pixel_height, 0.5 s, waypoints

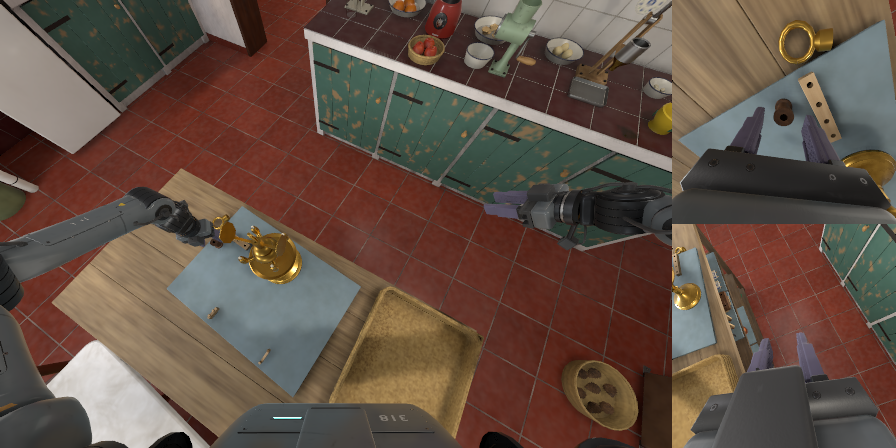R 403 508 255, -46 77 45, 70 0 71, 36. L -452 777 241, 0 100 0, 96 0 27, 54. Base. Head 0 69. Camera 852, 0 93 36, 100 0 0

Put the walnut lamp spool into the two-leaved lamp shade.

L217243029500500500500 B500500500 E501500
